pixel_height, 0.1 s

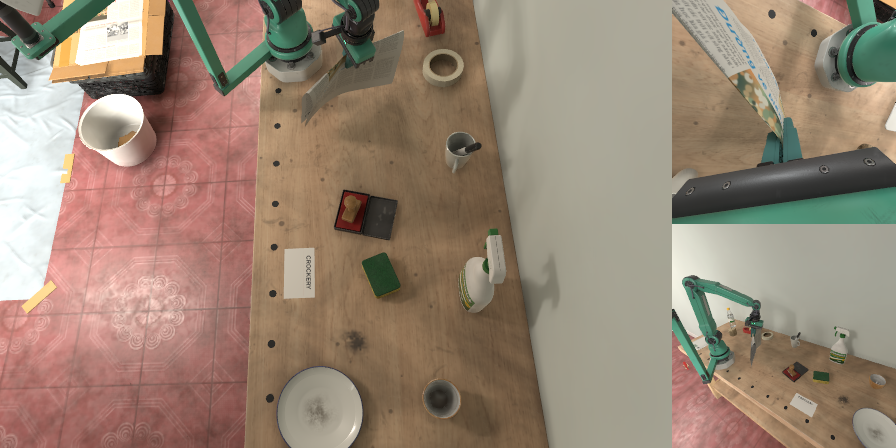R -44 905 774, -18 96 20, -48 -26 84, 2. Camera 1108, -8 93 36, 100 8 0

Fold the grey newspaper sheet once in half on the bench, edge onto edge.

R343061193517488508501
